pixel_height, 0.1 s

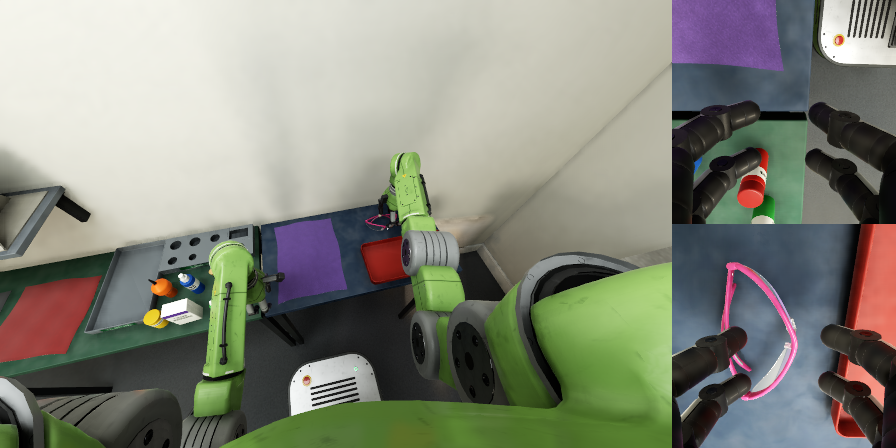R 207 698 529, 0 100 0, 28 0 -96, 48, tips 18 -32 147, 18 32 147, -18 32 147, -18 -32 147. L -225 690 212, 0 100 0, 20 0 -98, 31, tips 18 23 147, 18 -24 147, -18 -24 147, -18 24 147. Base. Head -11 54. Camera 781, 0 81 58, 100 0 0

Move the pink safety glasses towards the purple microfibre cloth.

R386220067500501500491t500502500i500498500m500498500r500502500 L261297091i500500500m500500500r500500500 B500500500
